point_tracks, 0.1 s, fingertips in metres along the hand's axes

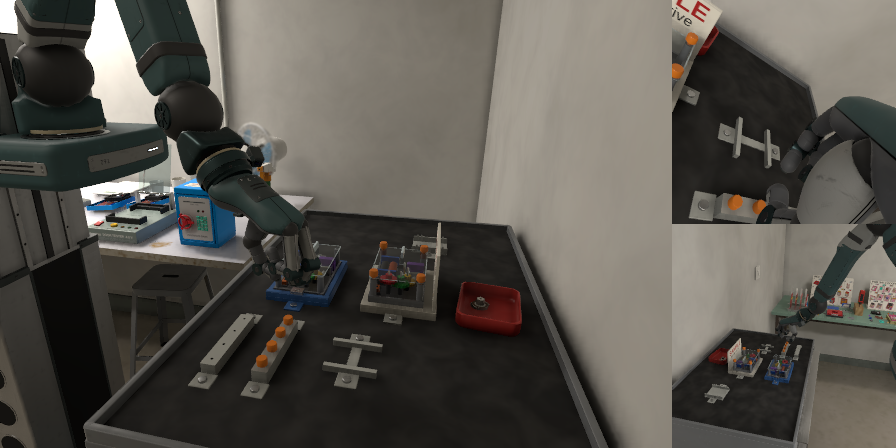R -62 74 511, 8 96 26, 77 11 -63, 6, tips 18 32 106, 18 62 108, 7 44 74. Base. Camera 315, 1 -94 -33
0: (270.9, 186.2, 0.480)
1: (275.3, 283.1, 0.519)
2: (290.6, 287.4, 0.503)
3 thumb: (0.018, 0.032, 0.106)
4 index: (0.018, 0.062, 0.108)
5 middle: (0.007, 0.044, 0.074)
base: (0.000, 0.000, 0.000)

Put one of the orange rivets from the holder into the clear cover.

0: (257.5, 219.6, 0.449)
1: (264.0, 319.9, 0.488)
2: (278.9, 326.5, 0.470)
3 thumb: (0.018, 0.031, 0.106)
